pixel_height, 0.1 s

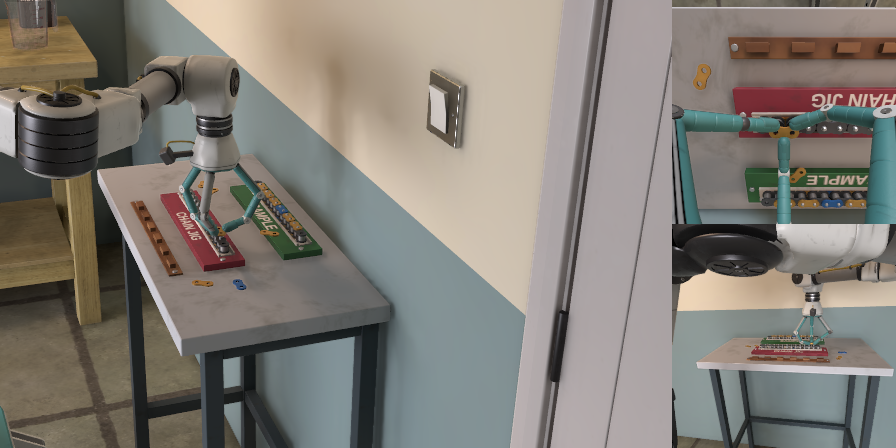R -184 738 1580, 0 100 0, 15 0 99, 15, tips 0 -12 167, 12 7 167, -14 8 167. Base. Camera 756, 1 40 92, 100 -3 0

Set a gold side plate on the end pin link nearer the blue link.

R216244014500497500497t500501499i498501500m503498498 B500500500
